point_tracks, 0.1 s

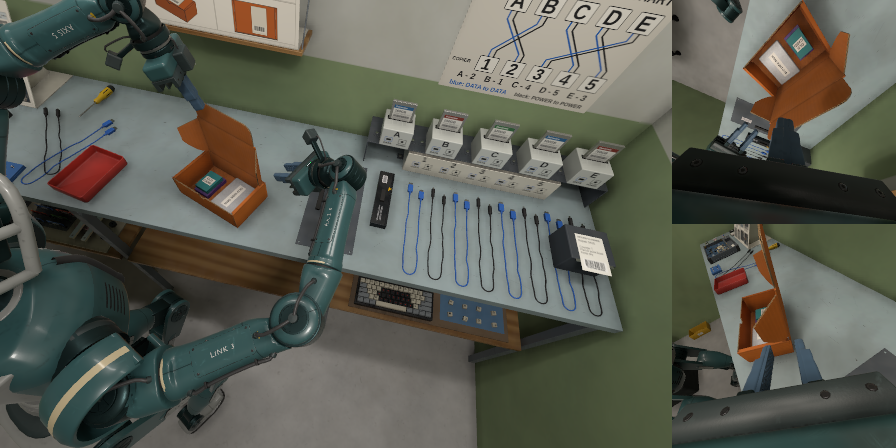R -129 -129 770, -74 -13 66, 55 -69 48, 30. L -305 -266 679, 22 51 83, -6 -84 53, 0. Base. Camera 779, 8 -51 -86
0: (316.9, 172.2, 0.691)
1: (276.8, 177.3, 0.759)
2: (289.3, 165.2, 0.782)
10: (158.6, 49.0, 0.579)
11: (197.2, 99.5, 0.685)
12: (195.6, 105.3, 0.674)
base: (0.000, 0.000, 0.000)

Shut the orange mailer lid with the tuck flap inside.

0: (313.7, 172.3, 0.703)
1: (274.1, 177.6, 0.769)
2: (286.2, 165.4, 0.793)
10: (157.3, 41.0, 0.585)
11: (197.4, 93.8, 0.686)
12: (194.0, 99.4, 0.675)
